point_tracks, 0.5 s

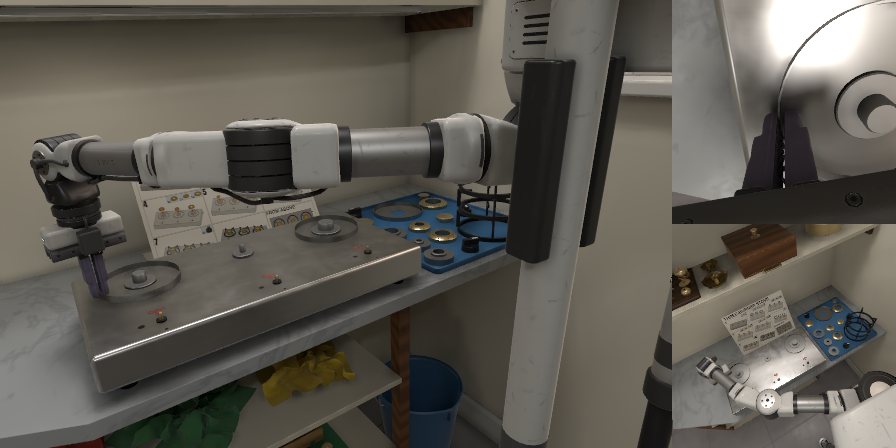R -401 108 782, 6 94 35, 74 -28 61, 4. Base. Camera 1269, -6 -94 -35
0: (79.6, 220.5, 0.740)
1: (90.2, 289.7, 0.775)
2: (105.0, 284.6, 0.789)
base: (0.000, 0.000, 0.000)

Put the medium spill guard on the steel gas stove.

0: (78.7, 217.7, 0.739)
1: (85.3, 288.6, 0.769)
2: (108.3, 280.7, 0.792)
